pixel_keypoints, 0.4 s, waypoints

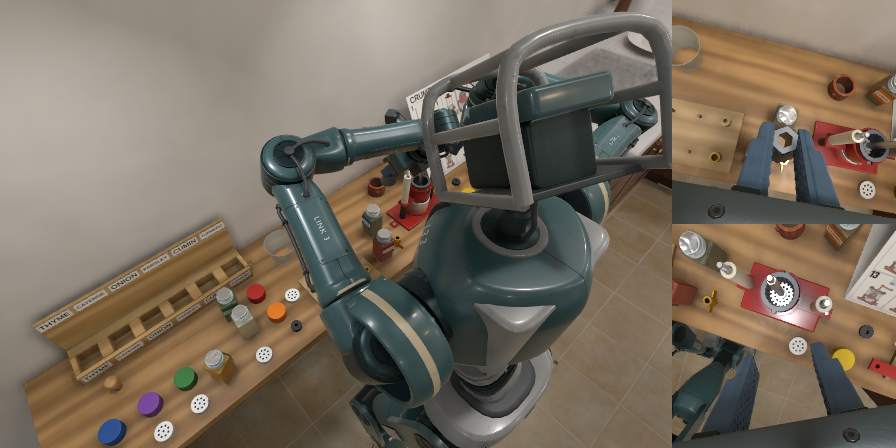R 314 -210 995, -20 58 79, 31 -73 61, 45. L 128 -128 893, -33 22 92, 76 -51 40, 18. Base. Camera 905, -4 -65 -76

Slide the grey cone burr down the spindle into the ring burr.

R641323499 L582386501560411500550420503 B500500500
